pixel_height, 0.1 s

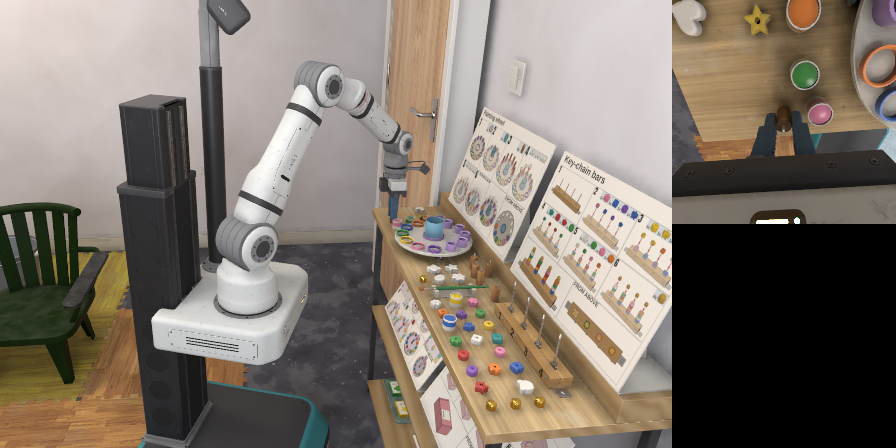R 188 625 1492, 0 100 0, 13 0 -99, 17. Base. Camera 655, 1 41 91, 100 -2 0

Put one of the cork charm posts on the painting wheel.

R392209044500500500496 B500500500
